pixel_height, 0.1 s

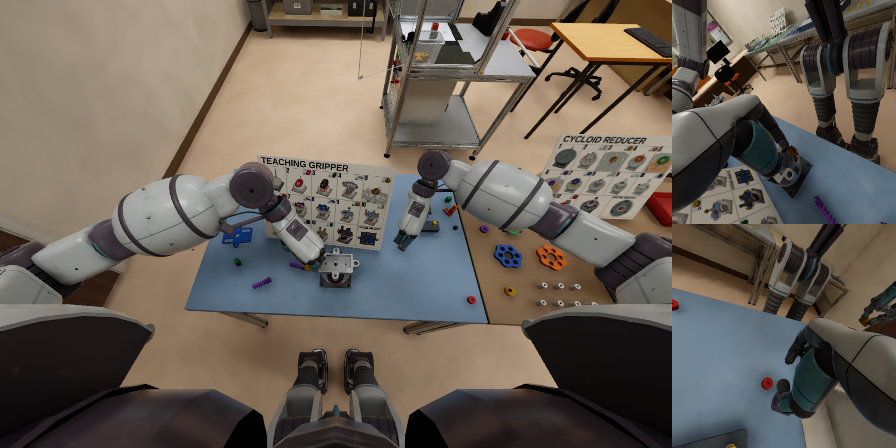R 232 675 333, 1 100 -1, -54 0 -84, 17, tips 25 32 133, 26 84 135, 8 54 93. L -73 571 207, 5 100 -4, -83 6 55, 0, tips 21 -44 153, 25 -73 155, 9 -56 79. Base. Head 0 60. Camera 748, 0 87 50, 100 0 0

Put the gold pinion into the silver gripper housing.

R404237074500500500499t500500500i500500501m500500501 L325256177500485499501t502489497i501511496m500500501 B500500500
